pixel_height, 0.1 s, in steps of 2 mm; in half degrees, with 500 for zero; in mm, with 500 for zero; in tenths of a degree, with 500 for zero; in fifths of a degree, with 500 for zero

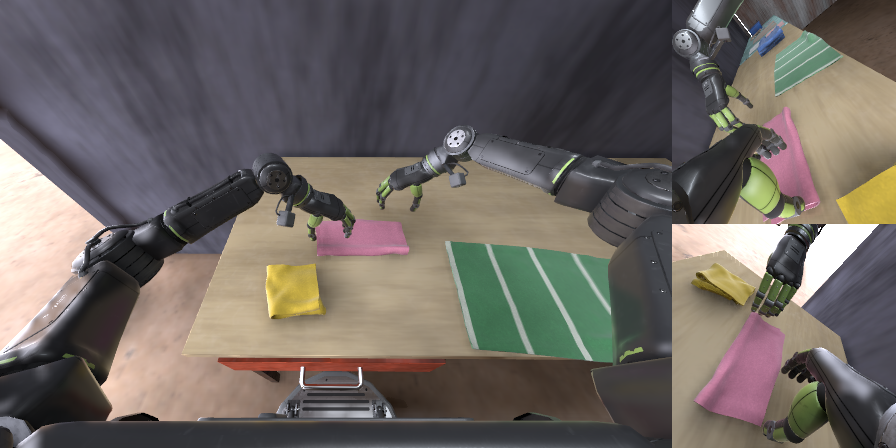R 178 454 466, 0 100 0, -99 0 17, 71, tips 15 4 124, 21 89 125, 4 90 125, -13 90 121, -28 92 108. L -15 455 361, 1 100 0, -99 1 -17, 71, tips 15 -4 124, 21 -90 125, 4 -90 126, -13 -90 122, -27 -90 109. Base. Head 0 49. Camera 1357, 0 75 66, 100 0 0

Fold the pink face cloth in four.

R389206447499492500500t500500500i500500500m500500500r500499500l500500500 L339236447500507500500t500500500i500500500m500501500r500500500l500498500 B500500500
